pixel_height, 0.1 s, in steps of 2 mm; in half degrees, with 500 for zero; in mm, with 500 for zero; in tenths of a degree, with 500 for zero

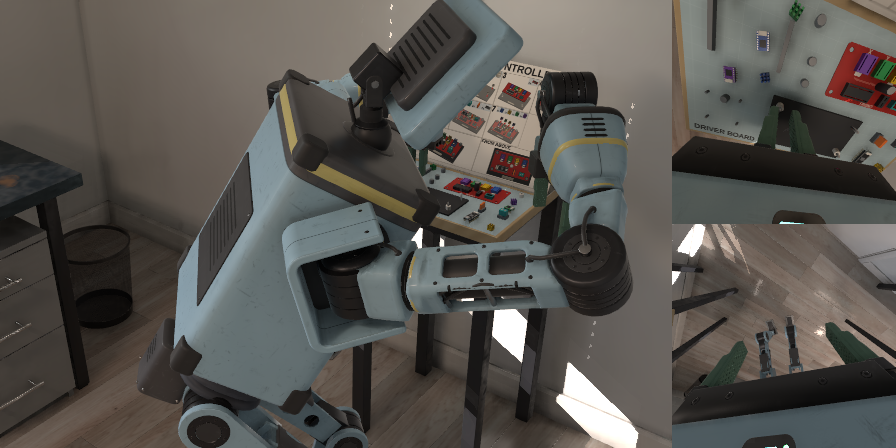R 350 655 1216, 0 100 0, 12 0 -99, 110. L 197 888 1893, 1 100 0, 84 -1 -54, 17. Base. Camera 1757, 0 48 88, 100 0 0

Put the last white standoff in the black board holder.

R551215551 L431165441500500500500 B500500500
